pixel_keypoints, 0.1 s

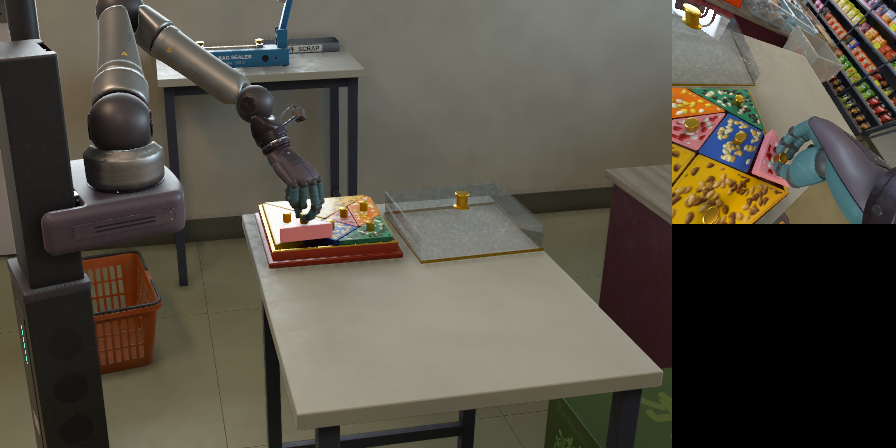R -66 -22 1832, -1 92 40, 77 27 -58, 9, tips 15 37 124, 23 62 124, 4 61 121, -10 40 66, -21 39 60. Base. Camera 792, 0 -92 -39

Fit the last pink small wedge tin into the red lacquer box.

R466401500463483500470486502t500513496i499495499m500494497r500500499l500499499 B500500500
